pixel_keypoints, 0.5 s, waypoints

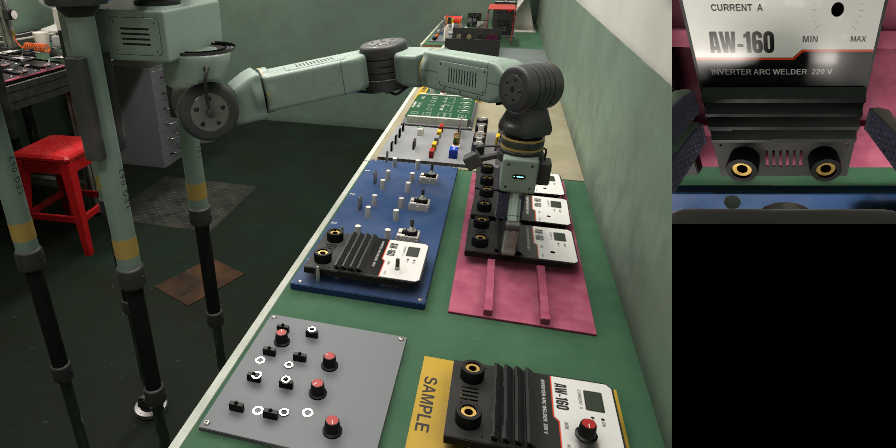R 287 19 927, 0 89 45, -27 43 -86, 120. Base. Camera 1264, 0 -89 -45

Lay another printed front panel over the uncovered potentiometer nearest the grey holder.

R681413500670492491670540510 B499500500
